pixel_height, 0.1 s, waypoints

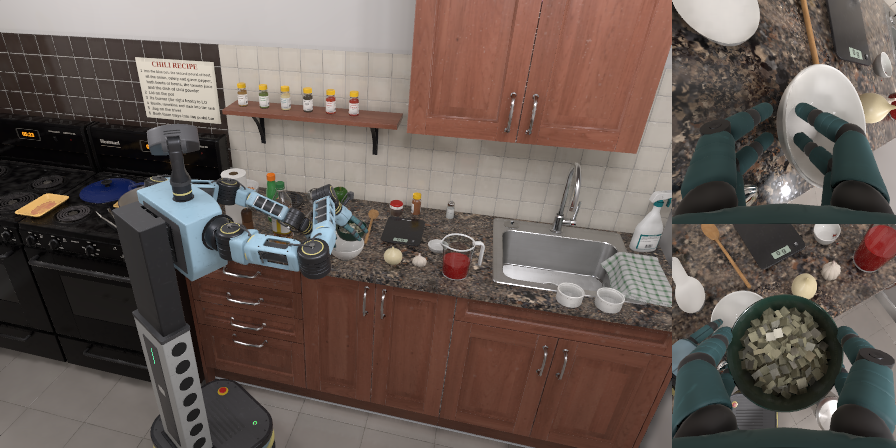R 48 953 1583, 41 82 41, 70 1 -71, 104, tips 19 -59 132, 19 61 131, -19 57 132, -19 -55 132. L -28 1115 1738, 62 71 34, 78 -50 -37, 22, tips 19 19 131, 19 -19 131, -19 -19 131, -19 19 131. Base. Camera 1161, 0 51 86, 100 0 0

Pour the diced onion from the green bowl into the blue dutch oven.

R349226210498500500486t498531502i502447498m502452498r502545497 L329242047500500499499t500500500i500501500m500500500r500501500 B500501500
